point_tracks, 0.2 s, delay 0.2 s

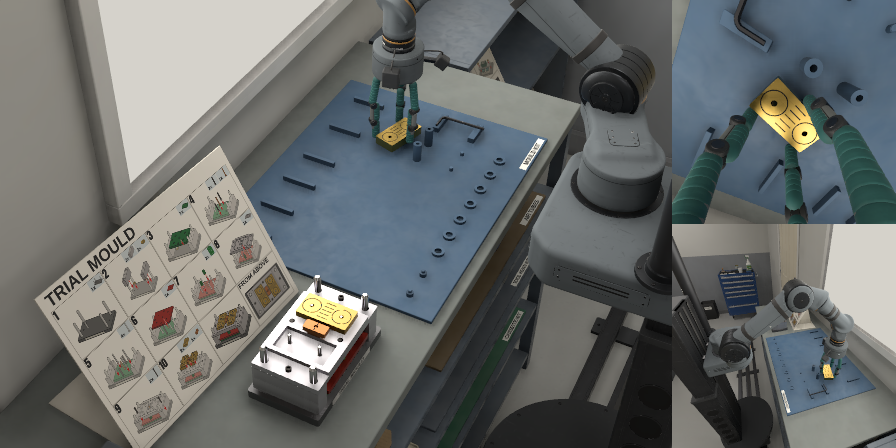R 121 -197 2150, 0 74 67, 71 47 -53, 65. Base. Camera 1331, -1 -74 -67
0: (396.1, 78.1, 2.070)
1: (378.9, 118.3, 2.172)
2: (409.5, 135.9, 2.127)
base: (0.000, 0.000, 0.000)

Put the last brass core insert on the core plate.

0: (393.3, 65.4, 2.004)
1: (379.0, 108.3, 2.104)
2: (403.3, 124.5, 2.064)
